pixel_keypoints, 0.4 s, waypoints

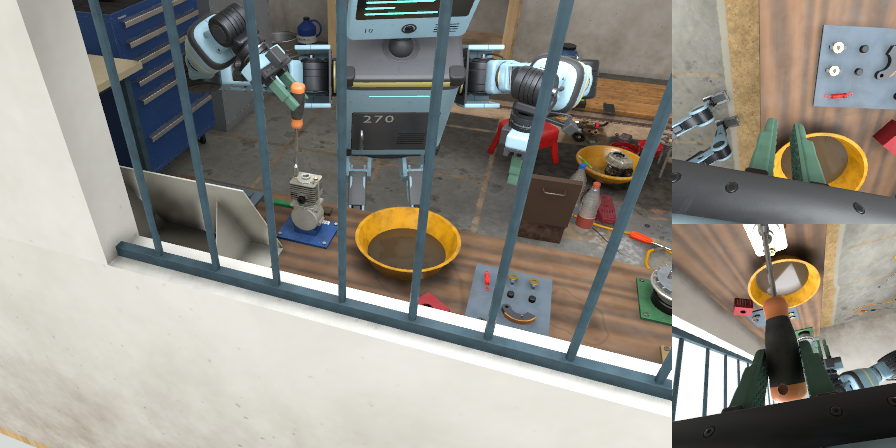R -84 -269 1179, 67 73 17, 39 -53 75, 33. L 395 -105 1194, 1 81 59, -51 51 -69, 16. Base. Camera 846, -1 -80 -60

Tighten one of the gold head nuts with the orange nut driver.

R421256486461318509464313489 L687354499 B500500500
